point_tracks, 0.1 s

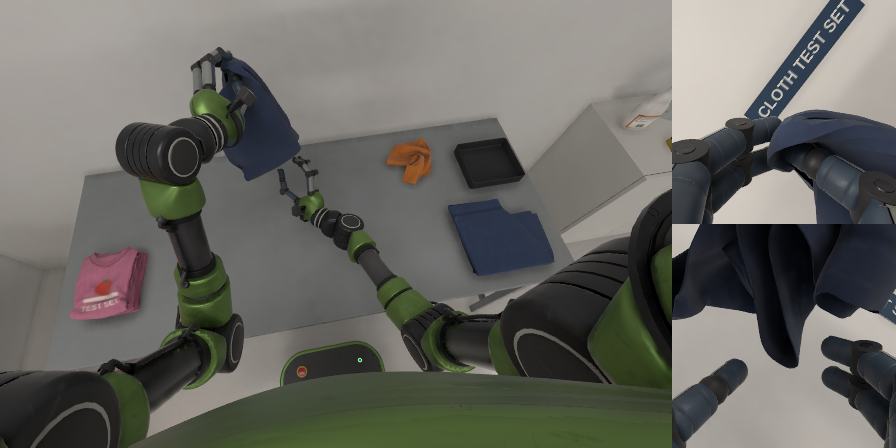R -124 -152 853, -46 -89 -5, 76 -36 -55, 50, tips 0 -34 146, 12 33 147, -12 33 147. L -188 -275 545, -1 -92 38, 53 32 78, 0, tips 0 6 142, 12 -9 145, -12 -9 144. Base. Camera 1027, 0 -44 -90
0: (309.9, 206.5, 0.858)
1: (280.9, 173.0, 0.872)
2: (298.4, 161.1, 0.834)
3: (0.000, -0.034, 0.146)
4: (0.012, 0.033, 0.147)
5: (-0.012, 0.033, 0.147)
10: (216.8, 120.0, 0.499)
11: (230.9, 68.8, 0.553)
12: (221.6, 60.5, 0.537)
13: (0.000, 0.006, 0.142)
14: (0.012, -0.009, 0.145)
15: (-0.012, -0.009, 0.144)
base: (0.000, 0.000, 0.000)

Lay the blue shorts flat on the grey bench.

0: (307.1, 203.1, 0.859)
1: (278.3, 169.5, 0.873)
2: (295.7, 157.5, 0.834)
3: (0.000, -0.034, 0.145)
5: (-0.012, 0.034, 0.146)
10: (216.8, 119.8, 0.499)
11: (230.9, 68.5, 0.553)
12: (221.6, 60.2, 0.537)
13: (0.000, -0.012, 0.131)
14: (0.012, 0.007, 0.137)
15: (-0.012, 0.008, 0.136)
